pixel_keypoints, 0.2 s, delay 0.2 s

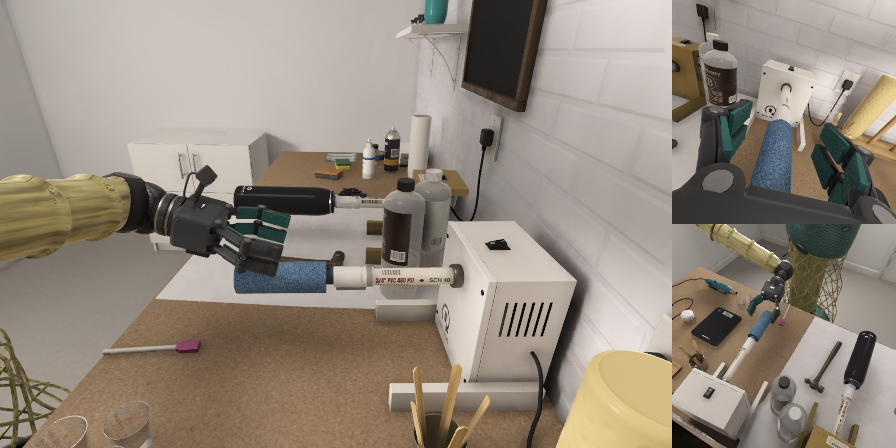R -91 29 572, 96 26 13, 0 44 -90, 86. Camera 504, -1 -90 -43

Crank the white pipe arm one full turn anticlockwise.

R341537532425520509411578516
